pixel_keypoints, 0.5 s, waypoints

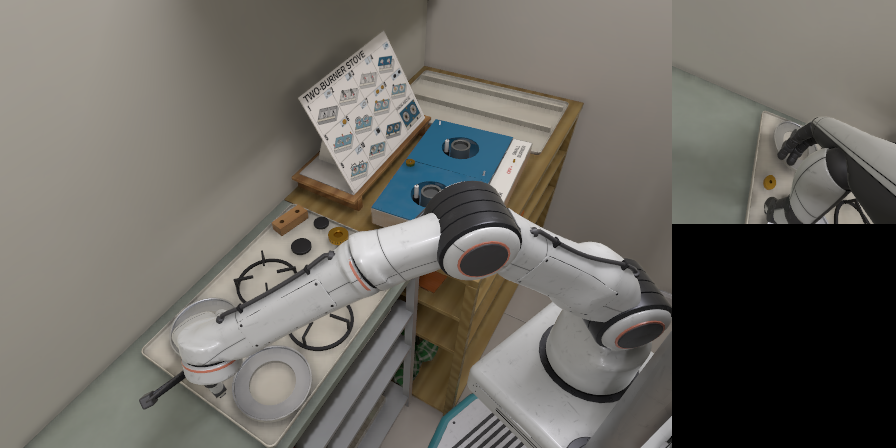R -254 300 978, 9 70 71, -55 -56 62, 68, tips 21 23 177, 33 111 178, 9 112 178, -14 57 94, -30 55 85. Base. Camera 942, -8 -70 -71

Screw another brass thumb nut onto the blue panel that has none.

R356677504379737516369709492t500518500i500481500m500478500r500500500l500501499 B500500500
